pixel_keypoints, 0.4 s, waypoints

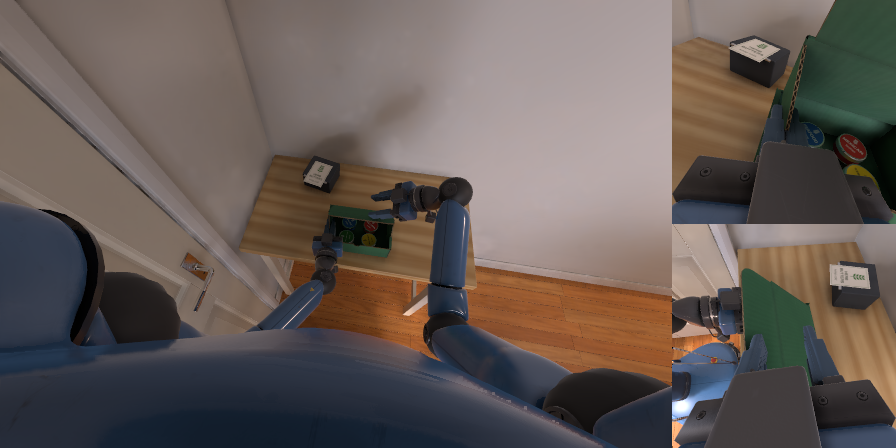R 116 -51 756, -74 9 67, 18 -93 32, 45. L -17 -1 895, 9 -76 65, 99 2 -11, 6. Base. Camera 875, 0 -49 -87

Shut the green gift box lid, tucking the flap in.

R572485536534508533537478532 L490541501496498501491498500 B501499501
